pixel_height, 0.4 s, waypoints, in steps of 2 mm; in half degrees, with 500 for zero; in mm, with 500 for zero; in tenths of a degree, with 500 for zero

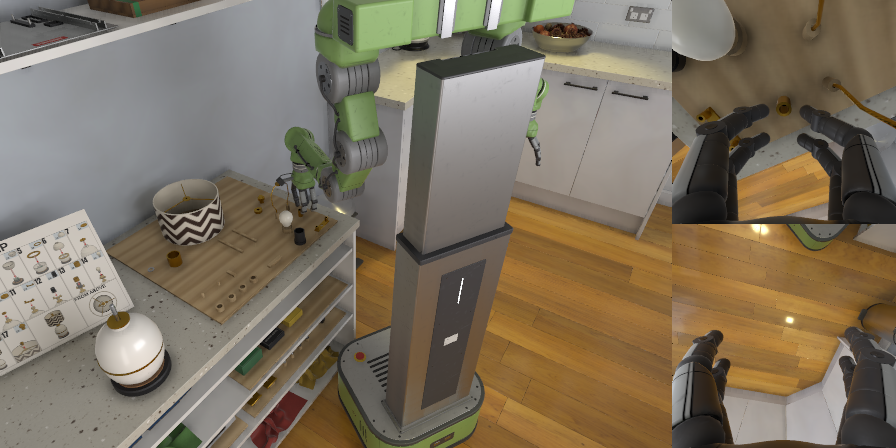R 622 835 1456, 0 100 0, -94 0 34, 126, tips 18 -74 147, 18 74 147, -18 74 147, -18 -74 147. L -133 929 1317, 0 100 0, -42 0 91, 32, tips 18 24 147, 18 -24 147, -18 -24 147, -18 24 147. Base. Camera 1734, -2 61 79, 100 3 0

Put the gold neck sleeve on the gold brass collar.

R515156450500500500500i500500500m500500500r500500500 L304209394500500500499t500500500i500500500m500500500r500500500 B500500500
